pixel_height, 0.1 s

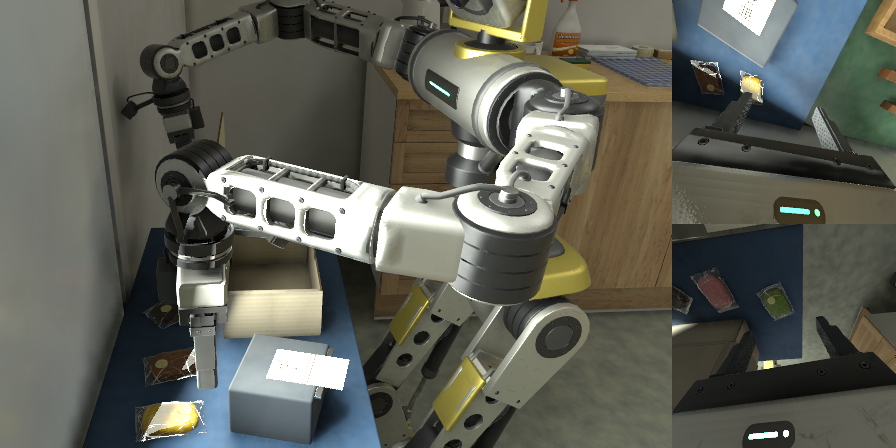R -260 473 1145, 21 98 1, -23 4 97, 85. L -125 449 562, 0 100 0, 19 0 -98, 85. Base. Camera 625, 2 45 89, 100 -4 0

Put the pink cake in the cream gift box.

R186188127501498500500 L206348175500500500500 B500500500
